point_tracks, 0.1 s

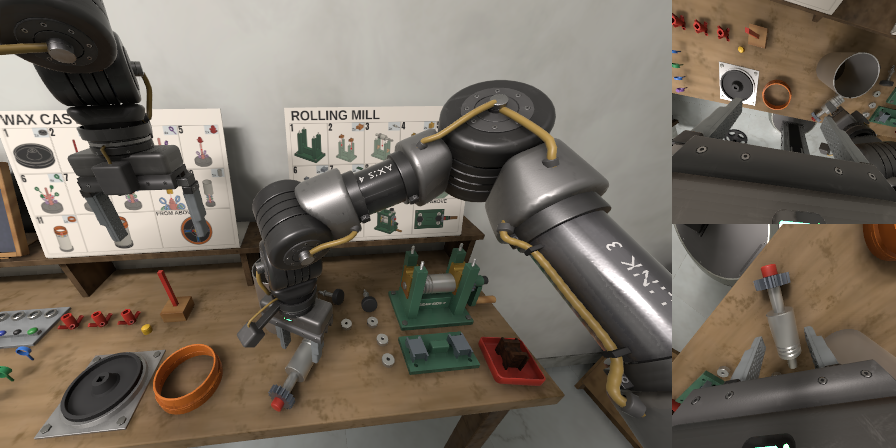R -64 227 462, 0 85 52, -91 -21 35, 56. L -268 8 382, 0 86 52, 100 -5 8, 110. Base. Camera 498, 0 -85 -52
0: (294.7, 301.1, 0.400)
1: (318.3, 354.2, 0.449)
2: (282.8, 338.4, 0.475)
10: (124.7, 149.1, 0.319)
11: (203.4, 226.3, 0.387)
12: (113.4, 230.8, 0.376)
base: (0.000, 0.000, 0.000)

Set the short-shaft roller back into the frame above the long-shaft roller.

0: (296.3, 310.2, 0.411)
1: (319.2, 361.0, 0.460)
2: (284.5, 345.3, 0.486)
10: (125.0, 149.1, 0.319)
11: (203.6, 226.3, 0.387)
12: (113.7, 230.7, 0.376)
